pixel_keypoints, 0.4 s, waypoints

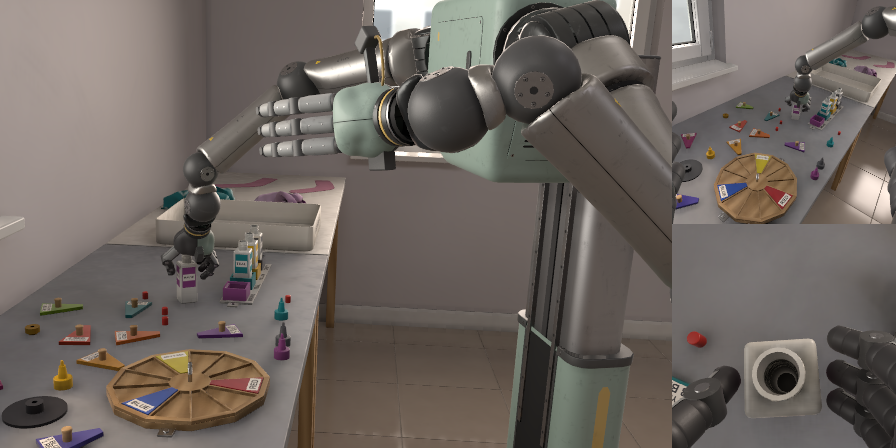R -358 107 1681, -29 64 71, 90 -7 43, 55, tips 0 -38 145, 23 36 147, 0 35 146, -23 35 146. L -13 -117 837, -50 -6 86, 86 -12 49, 126, tips 0 76 145, 23 -74 147, 0 -74 147, -23 -74 147. Base. Camera 585, 4 -97 -23

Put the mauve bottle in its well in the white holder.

R359518500339566502364562498t500508500i500491500m500492500r500492500 L544343500539349500433359500 B500500500
